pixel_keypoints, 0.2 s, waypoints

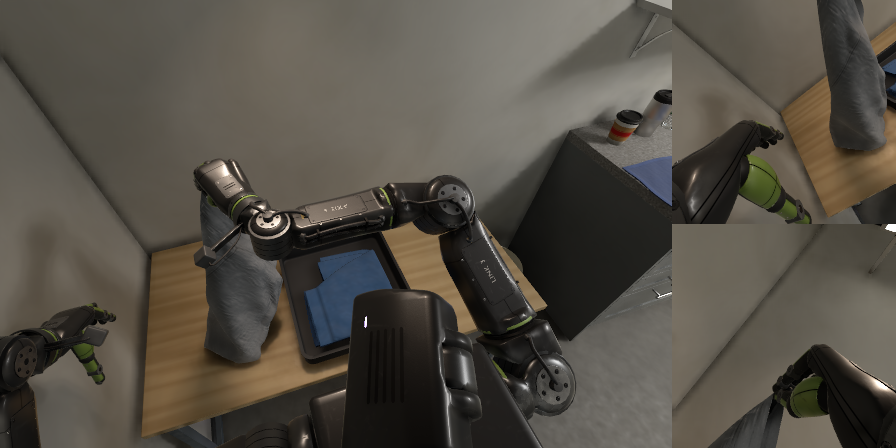R -256 -72 694, -51 -4 86, -42 -86 -29, 0, tips 15 43 124, 22 50 126, 5 50 126, -12 47 122, -27 48 109. L -429 225 654, 4 66 75, 29 71 -64, 96, tips 15 12 123, 21 -106 124, 4 -106 125, -13 -107 122, -28 -104 102. Base. Camera 1029, -4 -66 -75

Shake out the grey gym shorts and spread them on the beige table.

R383429477370439477364426476t506541473i496473485m500488493r500501500l500500500 L228634500264726500272639500
